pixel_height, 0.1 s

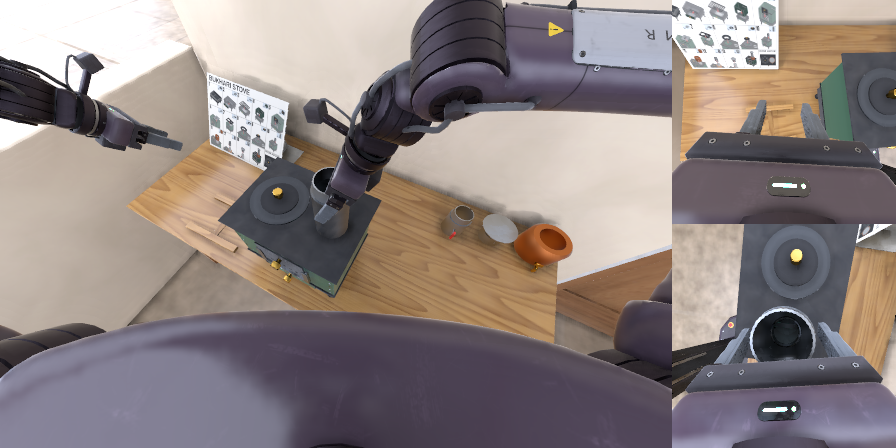R -11 350 267, -40 91 11, 28 0 96, 96. L -392 355 432, 37 79 49, 81 -1 -59, 50. Base. Camera 754, 0 87 50, 100 0 0

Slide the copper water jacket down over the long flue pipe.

R330193409 L167139399 B500500500
